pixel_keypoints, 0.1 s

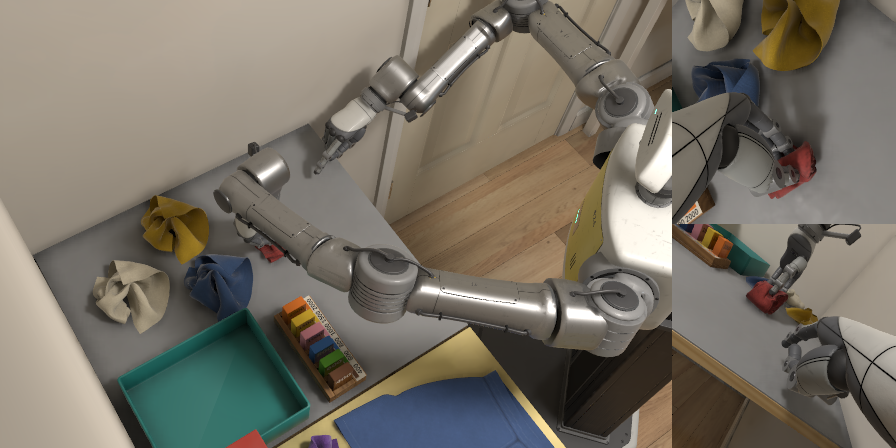R -1 -151 1843, -32 66 68, -72 29 -63, 0, tips 27 86 101, 32 119 131, 5 44 71, -10 41 63. L -137 5 1693, 42 22 88, 75 -63 -20, 7, tips 16 -36 135, 25 -59 135, 6 -60 135, -11 -54 132. Base. Camera 1504, 6 -52 -85

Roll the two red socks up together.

R516343500t500500501i500500500m500500500r500500500 L402489501436501501429510500t502485496i499507498m500505498r500501500 B500500500
